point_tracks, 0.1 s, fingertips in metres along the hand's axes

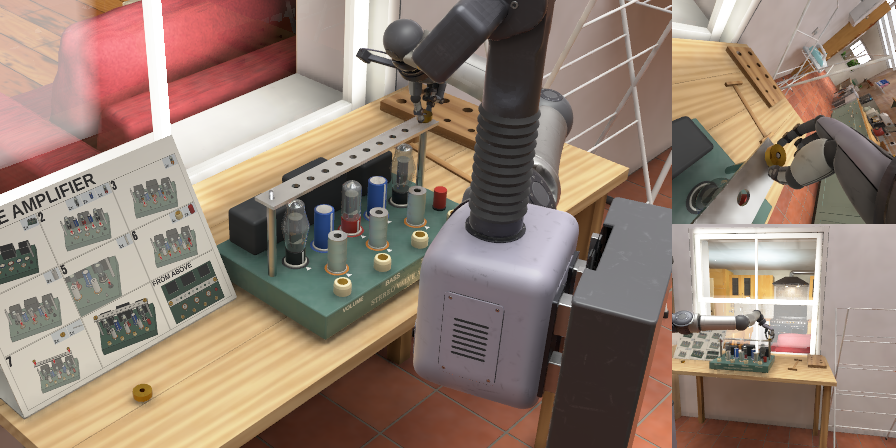R 160 -205 1900, -2 84 54, 63 -41 66, 14, tips 6 23 104, 15 62 105, 6 38 52, -8 36 47. Base. Camera 1080, 2 -84 -54
0: (426.9, 50.8, 1.835)
1: (417.0, 114.7, 1.889)
2: (427.4, 108.5, 1.912)
3 thumb: (0.006, 0.023, 0.104)
4 index: (0.015, 0.062, 0.105)
5 middle: (0.006, 0.038, 0.052)
6 ring: (-0.008, 0.036, 0.047)
base: (0.000, 0.000, 0.000)

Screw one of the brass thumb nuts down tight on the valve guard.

0: (425.3, 43.5, 1.807)
1: (414.5, 109.3, 1.858)
2: (426.6, 101.7, 1.885)
3 thumb: (0.007, 0.017, 0.104)
4 index: (0.014, 0.067, 0.105)
5 middle: (0.006, 0.037, 0.053)
6 ring: (-0.008, 0.035, 0.047)
base: (0.000, 0.000, 0.001)
